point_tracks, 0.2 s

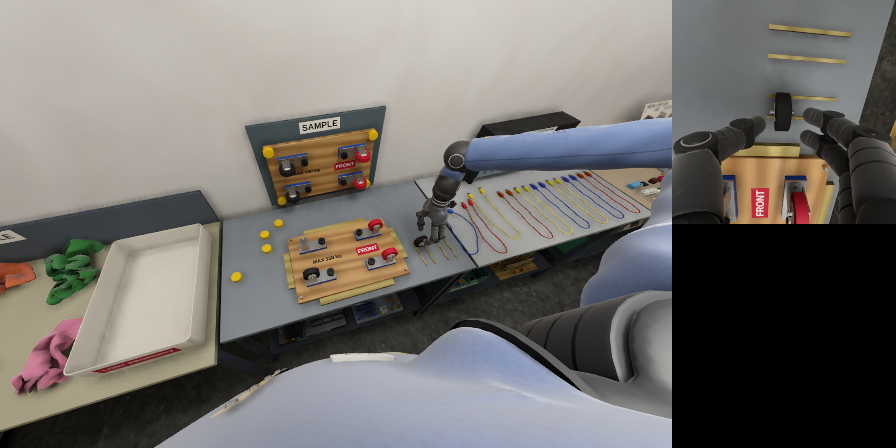R 372 39 932, 2 66 75, 28 72 -64, 43, tips 0 -33 176, 15 32 178, -15 32 178. Camera 856, 0 -61 -79
0: (433.3, 212.4, 0.842)
1: (420.4, 226.9, 0.952)
2: (428.6, 238.2, 0.912)
3: (0.000, -0.033, 0.176)
4: (0.015, 0.032, 0.178)
5: (-0.015, 0.032, 0.178)

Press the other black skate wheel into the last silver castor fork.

0: (431.9, 215.1, 0.853)
1: (420.0, 230.0, 0.960)
2: (426.7, 239.4, 0.926)
3: (0.000, -0.023, 0.173)
4: (0.015, 0.024, 0.176)
5: (-0.015, 0.024, 0.176)
